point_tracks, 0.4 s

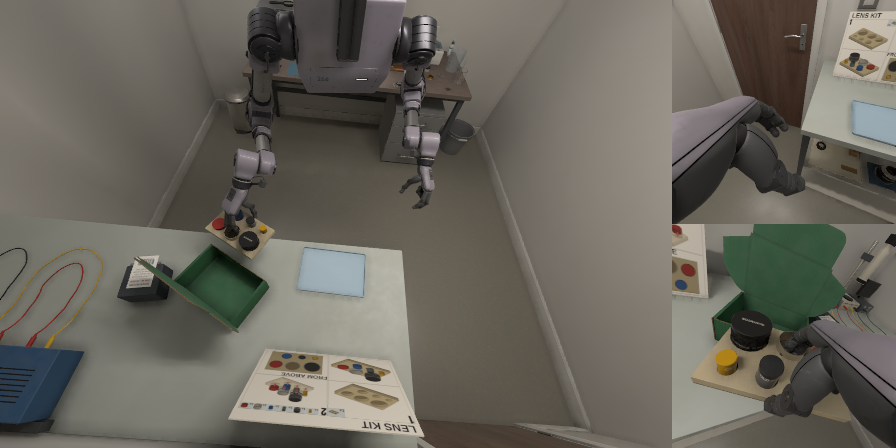R -330 -5 901, 12 65 75, -65 62 -44, 63, tips 15 8 124, 24 86 125, 5 86 125, -12 42 56, -28 39 51. L 298 -104 1000, -53 63 57, -55 -76 33, 70, tips 15 -4 124, 24 -89 125, 5 -90 125, -11 -40 66, -27 -38 60. Base. Camera 938, 7 -51 -86
0: (230.6, 197.6, 0.811)
1: (253.9, 214.7, 0.919)
2: (235.5, 228.8, 0.882)
3: (0.015, 0.008, 0.124)
4: (0.024, 0.086, 0.125)
5: (0.005, 0.086, 0.125)
6: (-0.012, 0.042, 0.056)
7: (-0.028, 0.039, 0.051)
10: (430.5, 175.6, 0.931)
11: (401.2, 189.5, 1.014)
12: (415.7, 205.6, 0.985)
13: (0.015, -0.004, 0.124)
14: (0.024, -0.089, 0.125)
15: (0.005, -0.090, 0.125)
16: (-0.011, -0.040, 0.066)
17: (-0.027, -0.038, 0.060)
base: (0.000, 0.000, 0.000)

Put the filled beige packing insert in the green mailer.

0: (229.2, 200.6, 0.805)
1: (251.1, 218.9, 0.910)
2: (235.7, 230.6, 0.879)
3: (0.018, 0.044, 0.117)
4: (0.022, 0.067, 0.123)
5: (0.005, 0.068, 0.122)
6: (-0.011, 0.041, 0.057)
7: (-0.027, 0.039, 0.051)
10: (430.5, 175.6, 0.931)
11: (401.2, 189.5, 1.014)
12: (415.6, 205.6, 0.984)
13: (0.015, -0.005, 0.124)
16: (-0.012, -0.041, 0.066)
17: (-0.027, -0.038, 0.059)
